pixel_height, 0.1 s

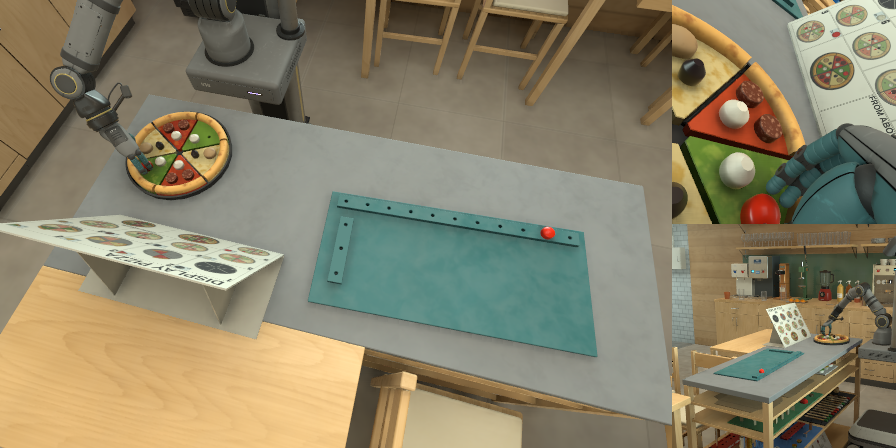R -489 726 504, 0 100 0, 59 0 -81, 25, tips 13 17 105, 18 55 106, 3 55 105. Base. Camera 763, -1 91 42, 100 1 0

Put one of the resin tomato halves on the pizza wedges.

R142157062500500500519t500492500i500513499m500512500 B500500500
